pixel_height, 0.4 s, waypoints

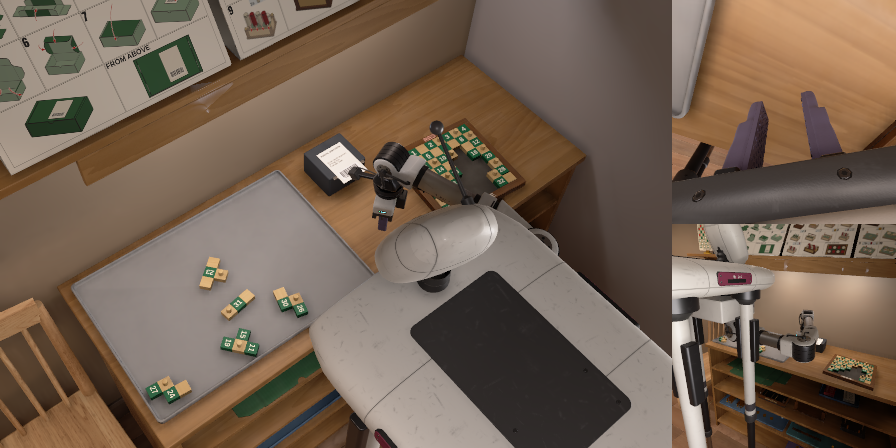R 157 1518 1076, 1 100 0, 23 0 97, 31. Base. Camera 1593, 2 82 57, 100 -3 0

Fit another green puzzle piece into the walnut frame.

R332245075499530500500
